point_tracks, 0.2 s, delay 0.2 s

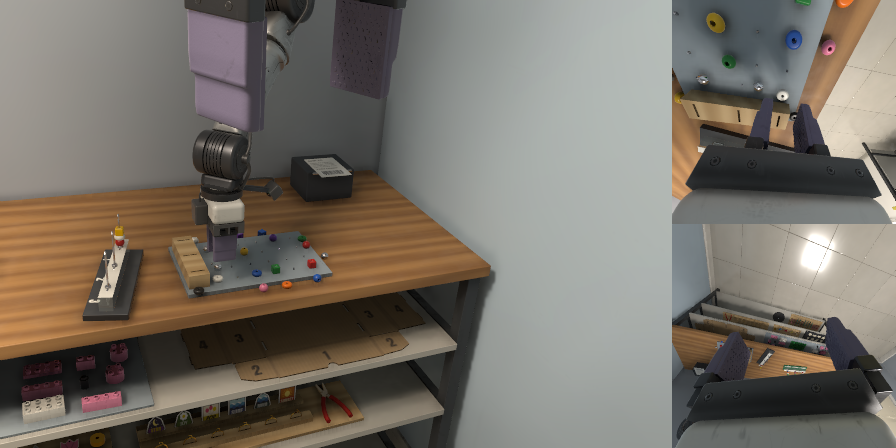R -18 -75 343, -8 90 43, -62 29 -73, 94. L -199 43 1116, -8 90 43, 41 42 -81, 28. Base. Camera 610, 8 -90 -43
0: (316.4, -179.5, 0.291)
1: (363.9, 70.0, 0.385)
2: (221.1, 99.1, 0.302)
10: (220.8, 183.8, 1.064)
11: (224.1, 254.1, 1.096)
12: (216.9, 241.4, 1.135)
base: (0.000, 0.000, 0.000)

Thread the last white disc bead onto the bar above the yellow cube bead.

10: (221.4, 194.7, 1.073)
11: (223.3, 264.2, 1.105)
12: (218.9, 251.0, 1.145)
